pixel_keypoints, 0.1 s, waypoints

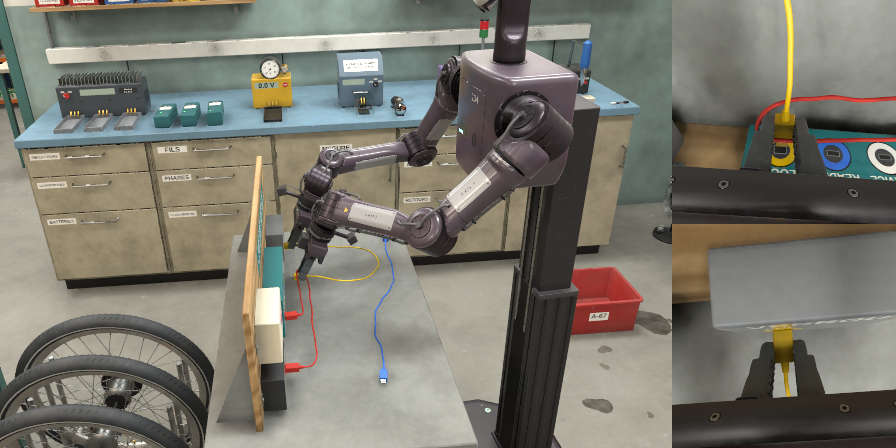R -130 54 1849, -39 83 40, -8 -46 88, 17. L -92 133 1695, -40 83 39, 8 46 -88, 17. Base. Camera 974, -3 -89 -46

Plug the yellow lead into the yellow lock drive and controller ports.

R468475500452528504452523496 L479516501462573506463568497 B501500500
